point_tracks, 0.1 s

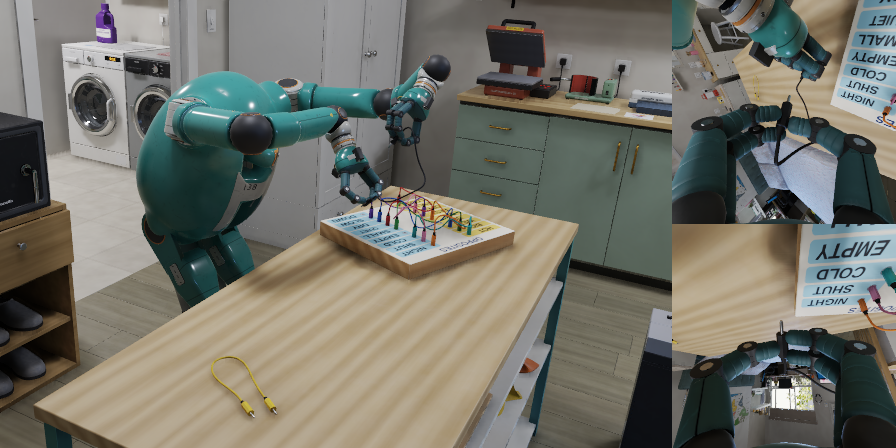R 79 -51 1679, 36 91 -19, 77 -18 61, 5, tips 0 -13 130, 12 10 131, -12 10 131. L 151 -208 1678, -46 82 -33, 54 56 63, 2, tips 0 12 130, 12 -10 132, -12 -5 130. Base. Camera 705, 6 -93 -35
0: (348.9, 158.8, 1.702)
1: (362.9, 203.0, 1.671)
2: (370.6, 201.4, 1.686)
3: (0.000, -0.013, 0.130)
4: (0.012, 0.010, 0.131)
5: (-0.012, 0.010, 0.131)
10: (416.8, 101.5, 1.717)
11: (398.4, 141.5, 1.685)
12: (394.0, 135.7, 1.671)
13: (0.000, 0.012, 0.130)
14: (0.012, -0.010, 0.132)
15: (-0.012, -0.005, 0.130)
base: (0.000, 0.000, 0.000)

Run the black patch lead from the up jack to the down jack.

0: (355.6, 167.5, 1.734)
1: (370.4, 210.8, 1.705)
2: (376.2, 209.5, 1.717)
3: (0.000, 0.003, 0.117)
4: (0.012, -0.002, 0.125)
5: (-0.012, -0.004, 0.123)
10: (416.9, 101.3, 1.717)
11: (398.3, 141.0, 1.684)
12: (394.3, 135.8, 1.671)
13: (0.000, 0.007, 0.127)
14: (0.012, -0.001, 0.127)
